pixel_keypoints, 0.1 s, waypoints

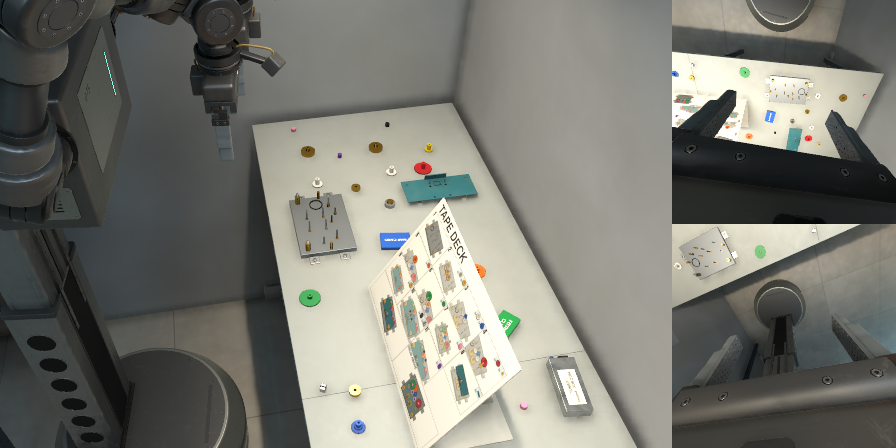R -174 -153 1089, -1 70 72, 6 72 -69, 110. L -183 -294 1293, -1 70 72, -7 -72 69, 110. Base. Camera 1231, 1 -70 -72

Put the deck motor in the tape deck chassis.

R384262500 L398185500406243500403300500 B500500392
